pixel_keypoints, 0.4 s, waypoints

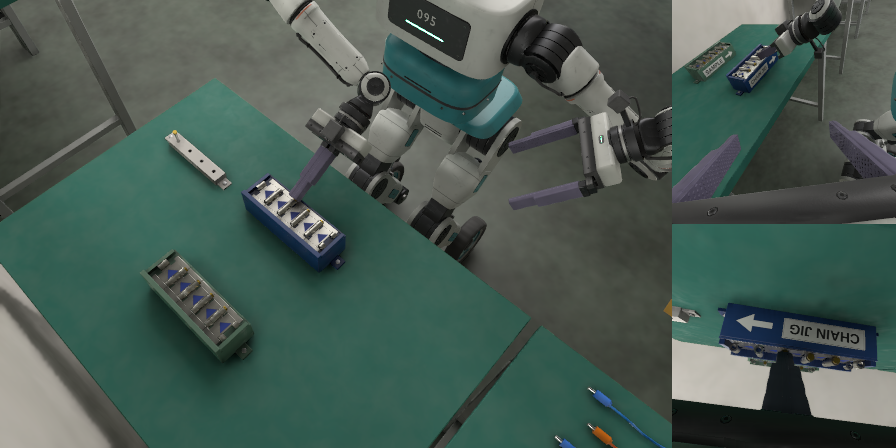R -78 -61 1050, -59 80 6, 74 57 -35, 0. L 337 -94 966, -78 22 58, 19 -81 56, 128. Base. Camera 1790, -1 -52 -86

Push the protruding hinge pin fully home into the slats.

R492365495452431498458438494 L746398499677383500678473500 B501500500
